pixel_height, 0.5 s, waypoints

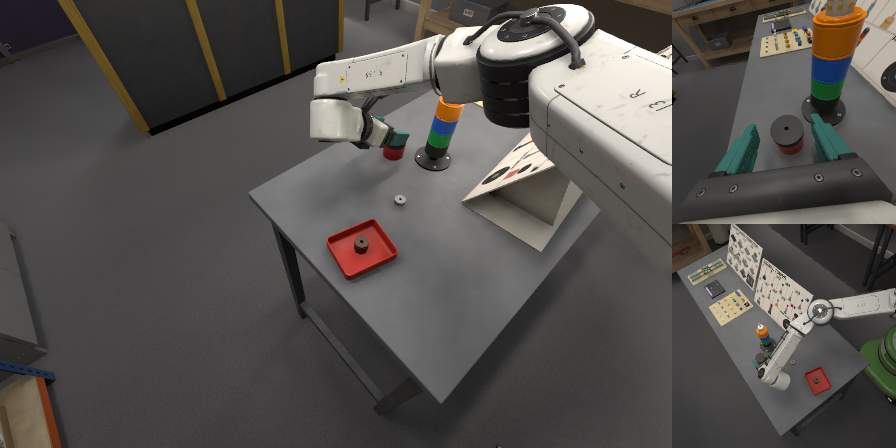R 135 457 616, 65 50 57, 66 0 -75, 72. Base. Head -36 54. Camera 546, 0 81 59, 100 0 0

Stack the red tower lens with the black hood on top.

R391147024 B500500500 E500500
